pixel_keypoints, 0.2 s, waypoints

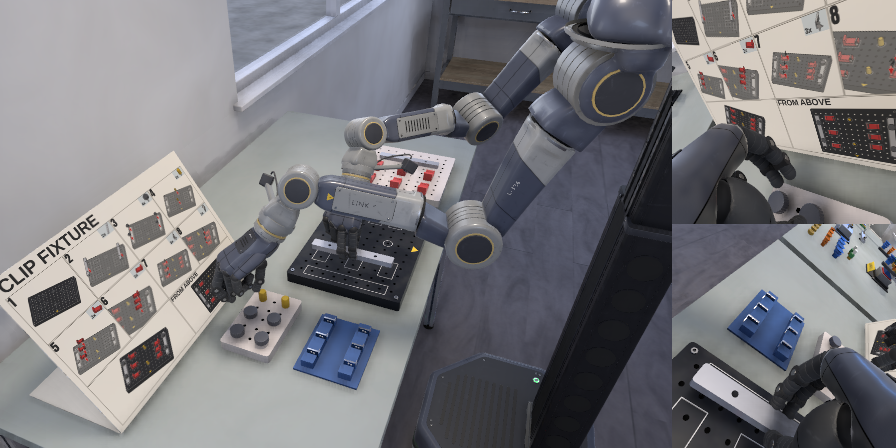R 33 53 1019, 0 80 59, -35 56 -75, 15, tips 15 31 124, 24 61 125, 6 61 125, -10 43 56, -22 42 51. L -172 122 916, -1 80 59, 91 -23 33, 33, tips 15 -23 124, 24 -71 125, 7 -71 125, -10 -40 66, -21 -39 60. Base. Camera 709, 1 -81 -59

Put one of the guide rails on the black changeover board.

R511486488512552483508561494t501515495i498493498m499493497r500500500l501499501 L400521500420591499395601501t500500500i500501500m500501500r500501500l500500500 B500500500
